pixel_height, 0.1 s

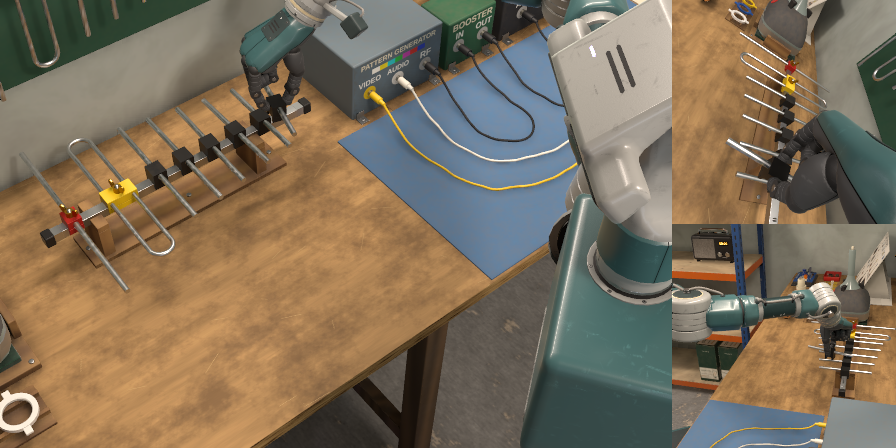R -91 932 1044, -1 100 0, -92 -1 -40, 9, tips 15 28 124, 16 60 125, 7 45 63, -10 43 56, -22 42 50. Base. Camera 1086, 0 76 65, 100 0 0

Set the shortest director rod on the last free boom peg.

R279082144501481500491t502515496i502487495m500500500r500499500l500500500 B500500500
